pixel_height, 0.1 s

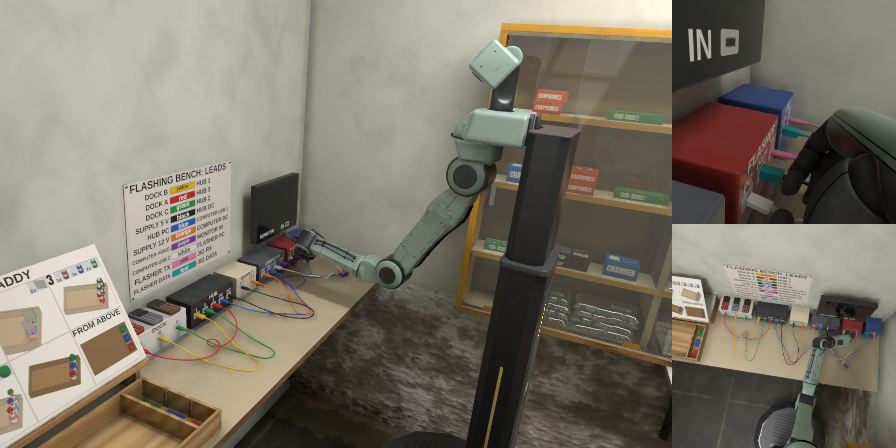R -98 780 1869, -36 84 40, 46 -21 86, 6, tips 22 38 129, 24 74 131, 8 53 90, -13 49 80. Base. Camera 817, 2 31 95, 100 -7 0

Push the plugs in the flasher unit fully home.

R297260032500500500501t500500500i500500500m500500500r500500499 B500500500
